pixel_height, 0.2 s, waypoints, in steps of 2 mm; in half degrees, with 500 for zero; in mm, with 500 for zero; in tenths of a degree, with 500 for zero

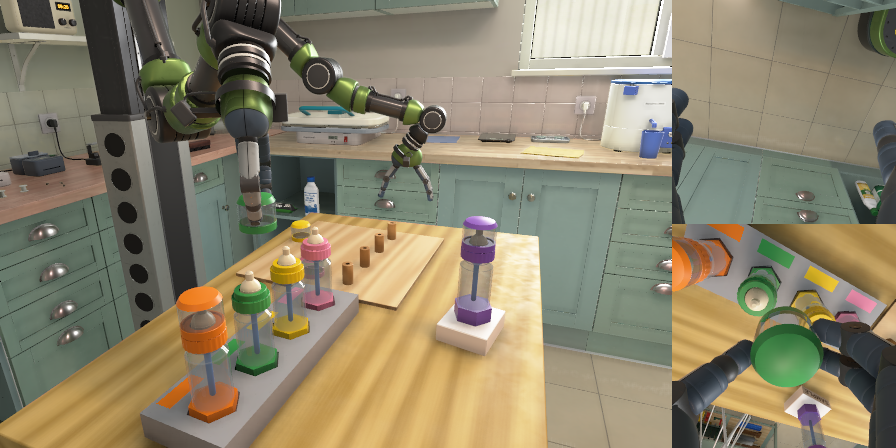R -104 159 528, -1 100 4, -12 -4 99, 38, tips 0 -27 144, 12 28 146, -12 28 146. L 203 366 1299, 0 100 0, -96 0 26, 126, tips 0 75 145, 12 -74 147, -12 -74 147. Base. Camera 1262, -1 33 94, 100 2 0

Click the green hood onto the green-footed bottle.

R244231540499504500485t500529488i500475491m500475492 L405193448500500500500 B500500500
